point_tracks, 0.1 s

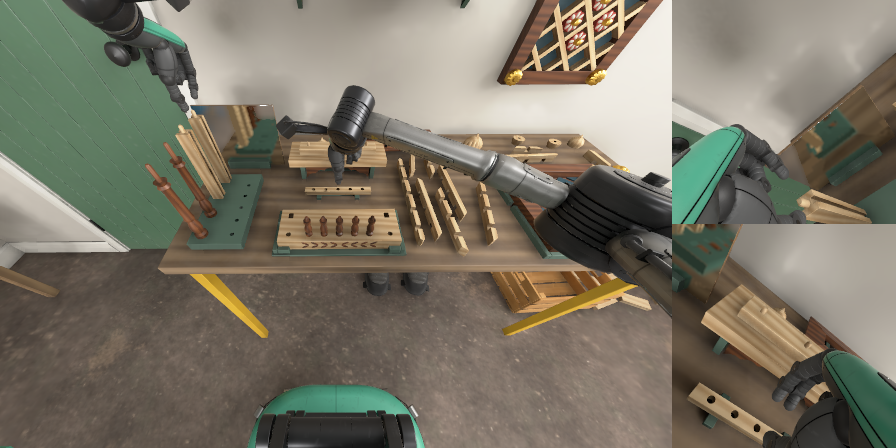R 5 -124 547, 0 59 81, -1 -80 59, 28, tips 15 25 124, 24 68 126, 6 68 125, -10 41 66, -22 39 60. L -293 -251 445, -9 58 81, 0 81 -59, 20, tips 15 -22 125, 15 -71 126, 6 -44 74, -10 -40 66, -21 -39 60. Base. Head 0 38. Camera 421, 0 -62 -78
0: (337.9, 125.8, 0.450)
1: (337.4, 178.9, 0.533)
2: (337.1, 165.7, 0.561)
3: (0.015, 0.025, 0.124)
4: (0.024, 0.068, 0.126)
5: (0.006, 0.068, 0.125)
6: (-0.010, 0.041, 0.066)
7: (-0.022, 0.039, 0.060)
10: (153.6, 16.3, 0.348)
11: (183.5, 101.5, 0.433)
12: (191.4, 91.8, 0.457)
13: (0.015, -0.022, 0.125)
14: (0.015, -0.071, 0.126)
15: (0.006, -0.044, 0.074)
16: (-0.010, -0.040, 0.066)
17: (-0.021, -0.039, 0.060)
base: (0.000, 0.000, 0.000)
head: (0.000, 0.668)

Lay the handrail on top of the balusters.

0: (337.9, 127.4, 0.453)
1: (337.4, 180.1, 0.535)
2: (337.0, 166.9, 0.563)
6: (-0.010, 0.040, 0.066)
7: (-0.021, 0.039, 0.060)
10: (153.6, 16.4, 0.348)
11: (183.6, 101.6, 0.433)
12: (191.4, 91.8, 0.457)
13: (0.015, -0.022, 0.124)
14: (0.015, -0.072, 0.125)
15: (0.006, -0.043, 0.074)
head: (0.003, 0.667)
